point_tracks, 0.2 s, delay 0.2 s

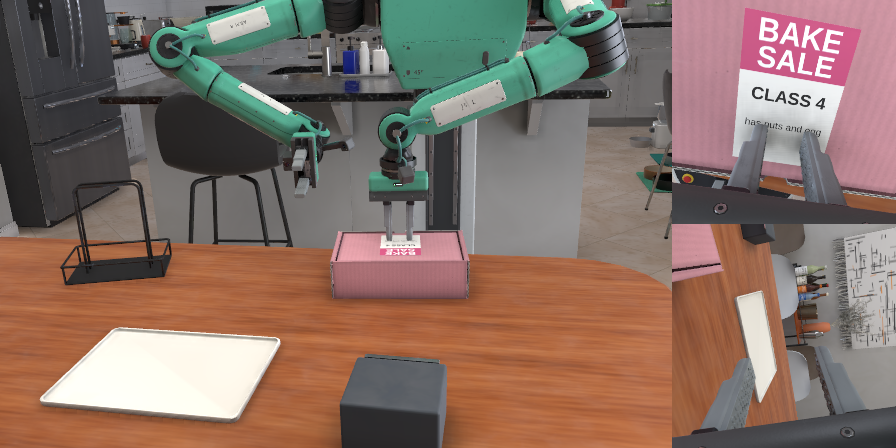R -75 -88 1333, -8 49 -87, -6 -87 -49, 50. L 124 19 1298, 5 94 33, -99 1 12, 28. Base. Camera 542, -5 -94 -33
0: (305.3, 154.9, 1.437)
1: (299.5, 194.5, 1.350)
2: (296.4, 163.2, 1.316)
10: (397.3, 173.2, 1.258)
11: (386.2, 232.6, 1.301)
12: (410.6, 232.4, 1.295)
base: (0.000, 0.000, 0.000)

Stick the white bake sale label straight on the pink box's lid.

0: (305.3, 155.0, 1.437)
1: (299.4, 194.6, 1.350)
2: (296.3, 163.3, 1.316)
10: (407.6, 140.9, 1.239)
11: (387.8, 202.4, 1.283)
12: (429.3, 201.8, 1.274)
